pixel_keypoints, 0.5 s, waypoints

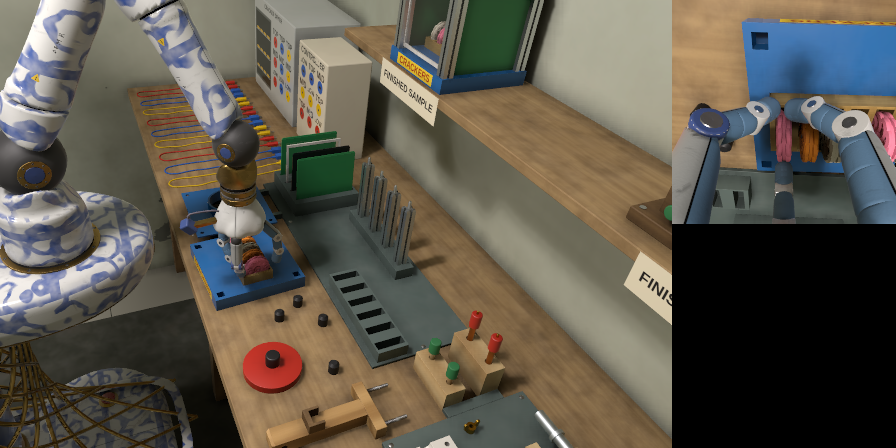R -173 77 1030, -6 81 58, 3 -58 81, 43, tips 0 -12 147, 8 4 147, -58 33 147. Base. Camera 737, 7 -81 -59

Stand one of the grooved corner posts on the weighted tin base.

R402452474401553474408518479t500500500i500500500m500500500 B500500500
